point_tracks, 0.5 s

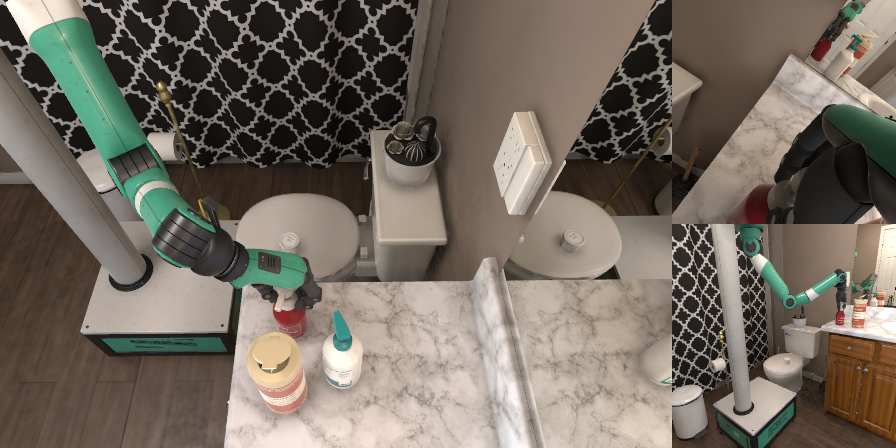R -93 135 887, 1 57 82, 100 -1 0, 27, tips 22 34 153, 29 81 155, 6 82 154. Camera 1806, -1 -57 -82
0: (278.8, 262.4, 0.789)
1: (273.1, 294.7, 0.887)
2: (298.1, 294.3, 0.887)
3: (0.022, 0.034, 0.153)
4: (0.029, 0.081, 0.155)
5: (0.006, 0.082, 0.154)

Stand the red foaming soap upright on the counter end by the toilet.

0: (278.8, 262.5, 0.789)
1: (271.7, 294.9, 0.887)
2: (299.5, 294.5, 0.887)
3: (0.022, 0.031, 0.153)
4: (0.030, 0.085, 0.155)
5: (0.005, 0.086, 0.154)
